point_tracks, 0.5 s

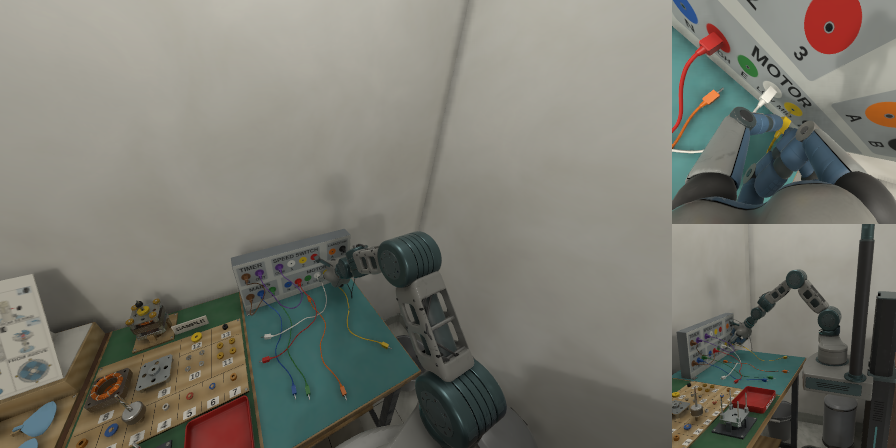R -23 221 954, -28 33 90, 90 -22 37, 7, tips 0 -16 156, -23 0 94, 0 10 157, 17 0 122. Base. Camera 762, 0 -86 -51
0: (338.0, 271.0, 0.846)
1: (326.8, 275.8, 0.949)
2: (332.5, 273.9, 0.959)
3: (0.000, -0.016, 0.156)
4: (-0.023, 0.000, 0.094)
5: (0.000, 0.010, 0.157)
6: (0.017, 0.000, 0.122)
base: (0.000, 0.000, 0.000)

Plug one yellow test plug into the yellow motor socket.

0: (336.0, 271.4, 0.849)
1: (326.7, 274.4, 0.957)
2: (331.1, 273.2, 0.963)
3: (0.000, -0.007, 0.152)
4: (-0.024, 0.000, 0.099)
5: (0.000, -0.003, 0.149)
6: (0.024, 0.000, 0.108)
